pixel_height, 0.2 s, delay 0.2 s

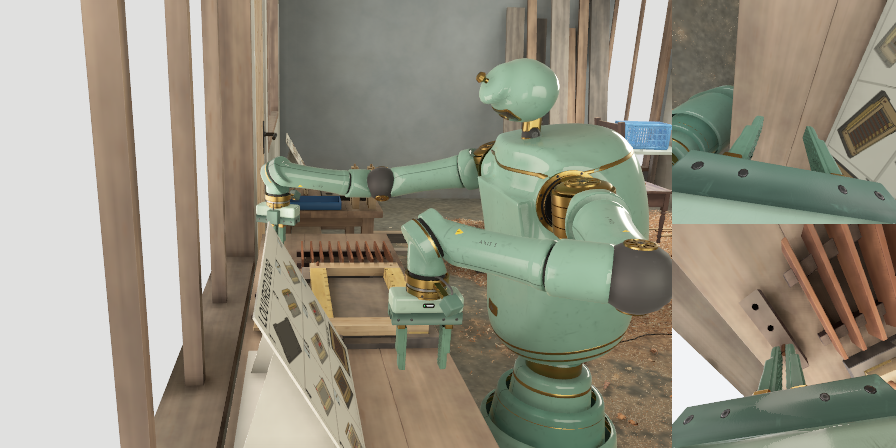R -150 502 1557, 0 100 1, 96 0 -28, 7. L 149 469 868, 0 100 0, -100 0 -7, 56. Base. Camera 553, 1 27 96, 100 -2 0

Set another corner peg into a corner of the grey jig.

R277242062500500500493 L421359084500500500500
